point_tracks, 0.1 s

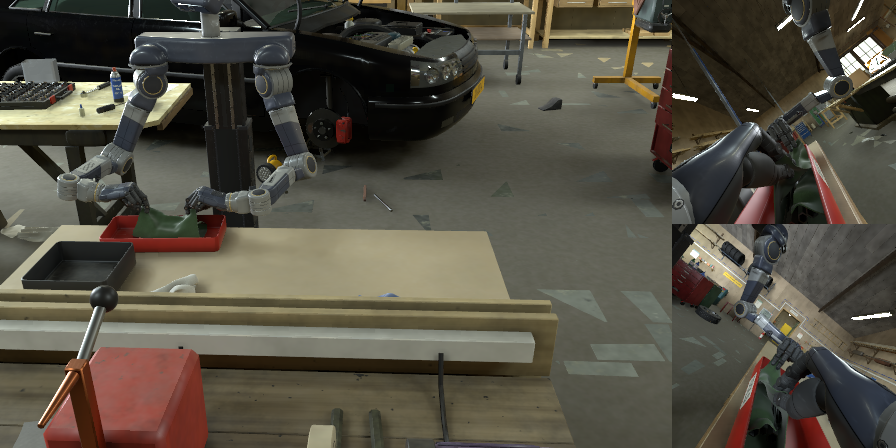R -604 -47 2085, 65 68 34, 76 -60 -27, 0, tips 15 39 125, 23 48 125, 8 48 126, -10 43 56, -22 42 51. L -461 -43 2085, -76 54 36, 64 72 25, 0, tips 14 -41 126, 24 -49 125, 6 -48 126, -10 -43 56, -22 -42 51. Base. Camera 1744, -1 -90 -43
0: (115.4, 181.4, 2.045)
1: (142.2, 209.9, 2.088)
2: (146.5, 206.1, 2.083)
3: (0.015, 0.039, 0.125)
4: (0.023, 0.048, 0.125)
5: (0.008, 0.048, 0.126)
6: (-0.010, 0.043, 0.056)
7: (-0.022, 0.042, 0.051)
10: (215.6, 188.2, 2.041)
11: (191.7, 211.8, 2.087)
12: (187.2, 207.2, 2.082)
13: (0.014, -0.041, 0.126)
14: (0.024, -0.049, 0.125)
15: (0.006, -0.048, 0.126)
16: (-0.010, -0.043, 0.056)
17: (-0.022, -0.042, 0.051)
base: (0.000, 0.000, 0.000)

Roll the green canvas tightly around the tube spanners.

0: (115.6, 180.4, 2.046)
1: (142.4, 208.9, 2.089)
2: (146.7, 205.1, 2.084)
3: (0.018, 0.065, 0.113)
4: (0.020, 0.038, 0.120)
5: (0.004, 0.035, 0.118)
6: (-0.010, 0.042, 0.056)
7: (-0.021, 0.042, 0.051)
10: (215.6, 187.0, 2.043)
11: (191.6, 210.7, 2.089)
12: (187.2, 206.1, 2.084)
13: (0.018, -0.073, 0.112)
14: (0.019, -0.034, 0.119)
15: (0.004, -0.035, 0.118)
